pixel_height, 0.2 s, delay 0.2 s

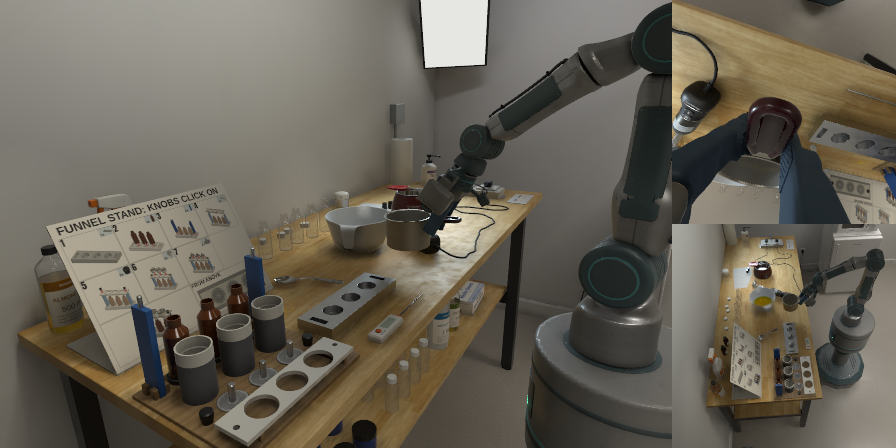R 227 347 1067, -39 89 24, -56 -3 -83, 32. Base. Camera 484, -1 29 96, 100 4 0

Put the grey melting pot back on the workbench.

R431252071500499500468 B500500500
